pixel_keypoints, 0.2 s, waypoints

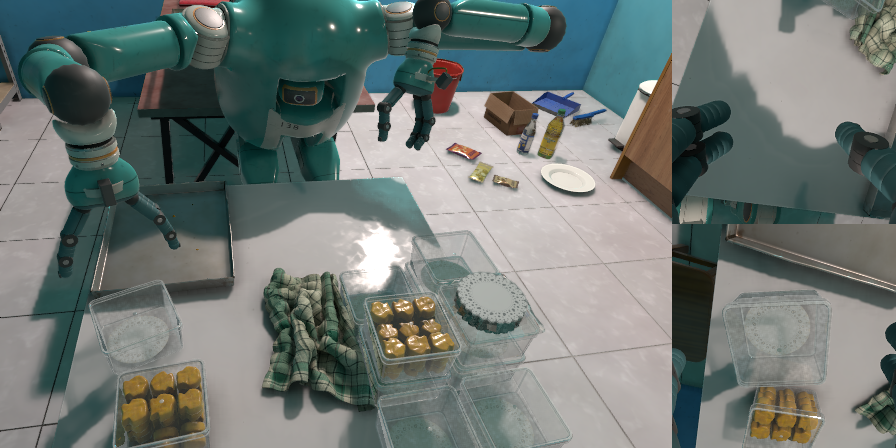R -316 41 719, -2 84 54, 85 -28 45, 126, tips 0 -76 145, 12 74 146, -12 74 146. L 125 -170 959, -23 95 20, -78 -6 -63, 69, tips 0 43 146, 12 -43 147, -12 -43 147. Camera 642, 7 -78 -62

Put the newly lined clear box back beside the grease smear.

R266431500233562501335517501t500500500i500500500m500500500 L578277500545363498579375502t500500500i500500500m500500500
